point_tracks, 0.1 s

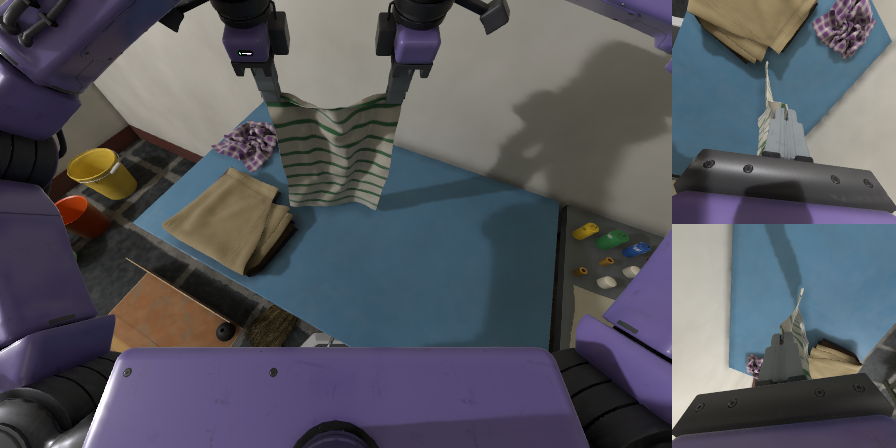R 100 -222 414, 0 28 96, -1 96 -28, 3. L -110 -224 415, 0 28 96, 1 -96 28, 3. Base. Head 0 60. Camera 1435, 0 -50 -87
0: (416.8, 14.0, 0.299)
1: (393.9, 86.7, 0.417)
2: (394.7, 97.6, 0.411)
10: (245.3, 12.6, 0.300)
11: (270.8, 85.7, 0.418)
12: (269.7, 96.5, 0.412)
base: (0.000, 0.000, 0.000)
head: (0.000, 1.047)

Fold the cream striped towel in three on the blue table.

0: (434.6, -16.7, 0.280)
1: (405.0, 65.8, 0.400)
2: (406.0, 78.1, 0.394)
10: (236.6, -17.5, 0.280)
11: (266.4, 66.4, 0.399)
12: (265.5, 76.7, 0.394)
